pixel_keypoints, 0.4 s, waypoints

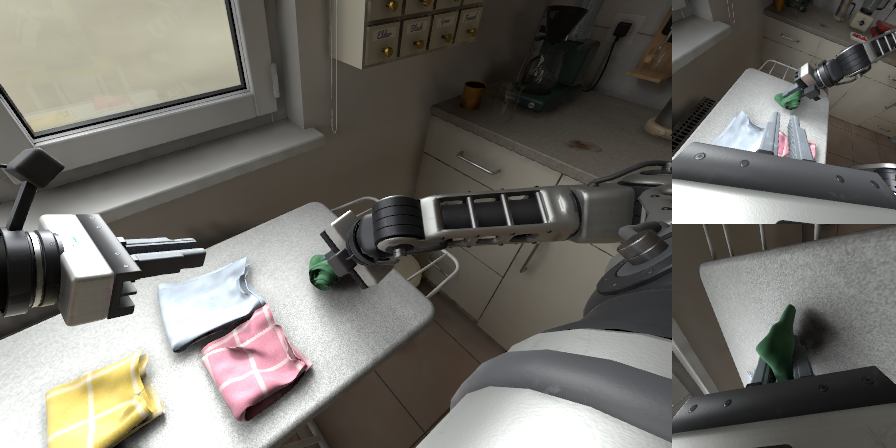R -6 75 580, -40 35 84, 61 79 -4, 19. L -170 33 369, 60 -3 80, 72 46 -52, 13. Base. Head -37 43. Camera 1352, 0 -73 -68

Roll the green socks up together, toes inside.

R519517502487546504506578490 L218562501360553500346531500 B500500500
